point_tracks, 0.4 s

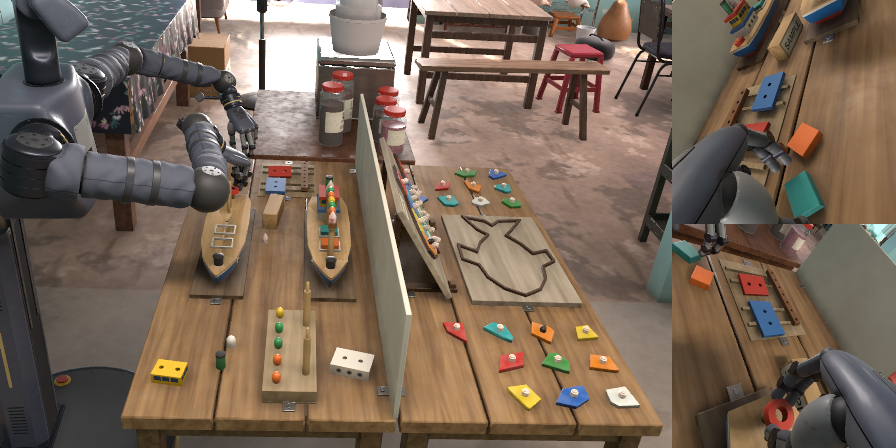R -277 -99 1843, -5 87 48, 74 -29 60, 24, tips 15 27 124, 24 65 125, 6 67 125, -10 42 56, -22 40 52. L -301 -226 2176, -5 87 48, -65 -40 65, 54, tips 15 -12 125, 24 -81 125, 6 -82 125, -10 -41 66, -22 -39 60. Camera 914, 6 -87 -48
0: (229.7, 143.8, 1.785)
1: (223.7, 187.9, 1.830)
2: (237.5, 183.6, 1.856)
3: (0.015, 0.027, 0.124)
4: (0.024, 0.065, 0.125)
5: (0.006, 0.067, 0.125)
6: (-0.010, 0.042, 0.056)
7: (-0.022, 0.040, 0.052)
10: (238.4, 114.5, 2.118)
11: (232.5, 147.0, 2.200)
12: (245.6, 154.8, 2.152)
13: (0.015, -0.012, 0.125)
14: (0.024, -0.081, 0.125)
15: (0.006, -0.082, 0.125)
16: (-0.010, -0.041, 0.066)
17: (-0.022, -0.039, 0.060)

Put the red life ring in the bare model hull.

0: (228.7, 146.8, 1.791)
1: (225.6, 190.1, 1.841)
2: (234.8, 187.1, 1.858)
3: (0.016, 0.042, 0.119)
4: (0.023, 0.058, 0.123)
5: (0.006, 0.058, 0.122)
6: (-0.010, 0.043, 0.056)
7: (-0.021, 0.041, 0.051)
10: (238.4, 114.6, 2.118)
11: (232.4, 147.0, 2.201)
12: (245.7, 154.9, 2.152)
13: (0.015, -0.013, 0.125)
14: (0.024, -0.082, 0.125)
17: (-0.021, -0.039, 0.059)
